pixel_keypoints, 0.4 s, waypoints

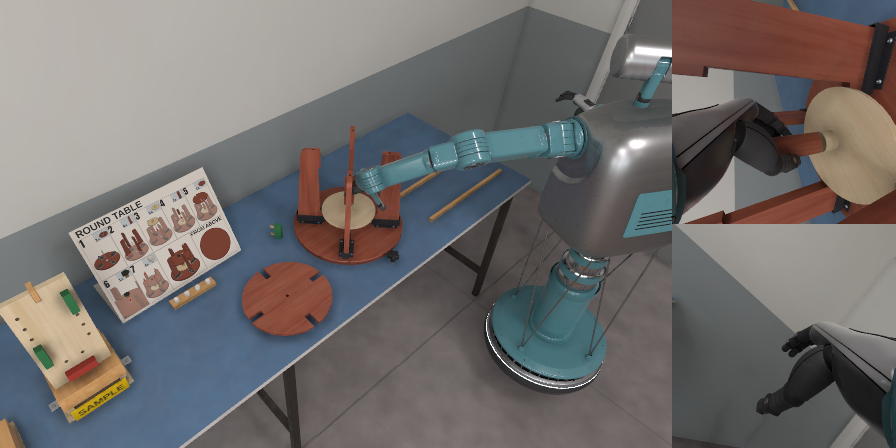R 943 -470 2054, -37 13 92, -31 -95 1, 84, tips 15 -3 124, 21 96 126, 4 96 125. L 46 -113 1632, -59 37 72, -40 64 -65, 25, tips 15 -26 124, 21 -67 126, 4 -65 125. Base. Camera 1216, 2 -72 -70

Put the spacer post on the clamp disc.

R748314500728348500720312500t500500500i500501500m500500501 L536427504511454506514446500t502480494i499516495m500506498 B500500500
